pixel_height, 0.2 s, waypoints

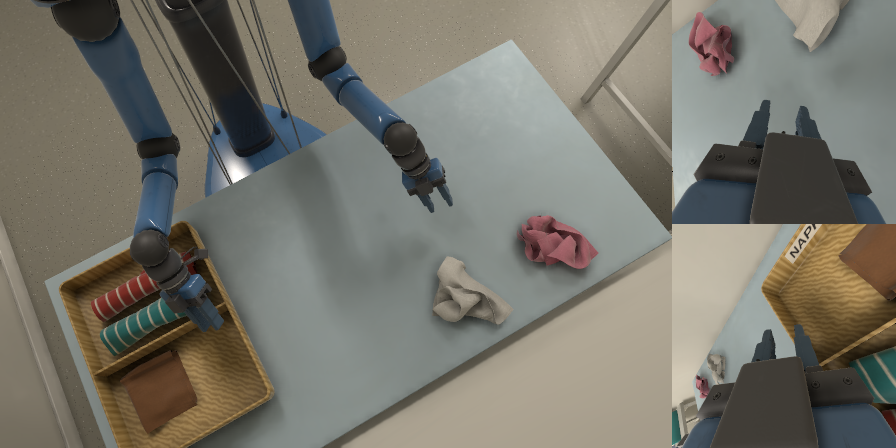R -332 1156 149, 43 67 -60, -85 52 -4, 30. L 209 1231 457, 49 77 -41, -87 46 -16, 39. Base. Camera 1318, -4 95 31, 100 4 0

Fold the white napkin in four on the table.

R218314165489487501500 L437206084503505492500 B500500500
